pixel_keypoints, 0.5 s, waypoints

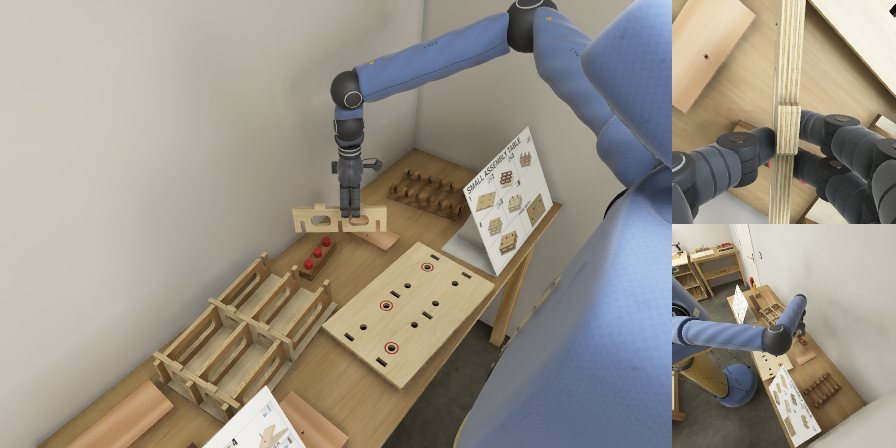R 44 -43 1343, 4 79 61, -7 61 -79, 6, tips 0 -15 176, 15 13 178, -15 13 178. Base. Camera 1083, -5 -74 -67

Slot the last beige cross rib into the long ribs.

R460480417464530420461536426t500525487i500480491m500481492 B500500500
